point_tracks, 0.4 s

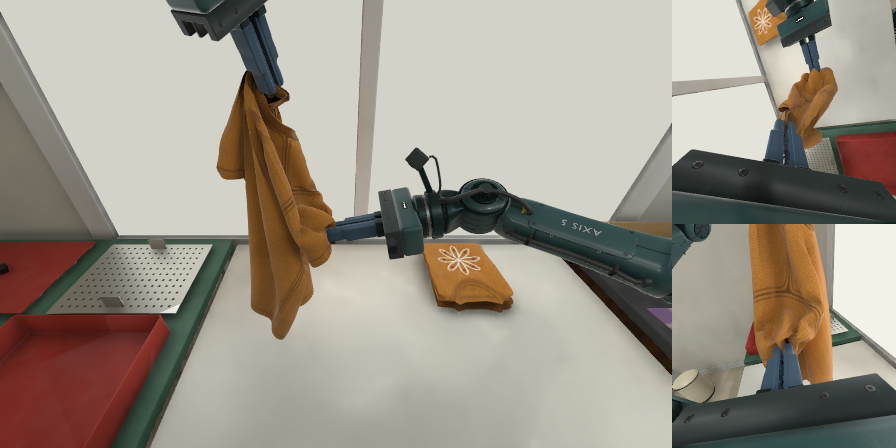R -2 11 445, -97 17 17, 4 -58 82, 2. L -77 -168 340, 17 51 84, -51 78 -37, 4. Base. Head 0 35. Camera 1357, 0 -82 -57
0: (414.7, 216.6, 0.425)
1: (333.7, 235.0, 0.436)
2: (334.3, 226.1, 0.454)
10: (214.3, -59.8, 0.238)
11: (261.6, 83.7, 0.335)
12: (273.9, 71.4, 0.344)
base: (0.000, 0.000, 0.000)
head: (-0.001, 0.611)

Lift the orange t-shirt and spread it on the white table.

0: (448.9, 188.0, 0.397)
1: (362.5, 212.0, 0.417)
2: (362.4, 204.1, 0.433)
10: (206.0, -61.9, 0.237)
11: (257.3, 82.3, 0.334)
12: (265.9, 71.7, 0.343)
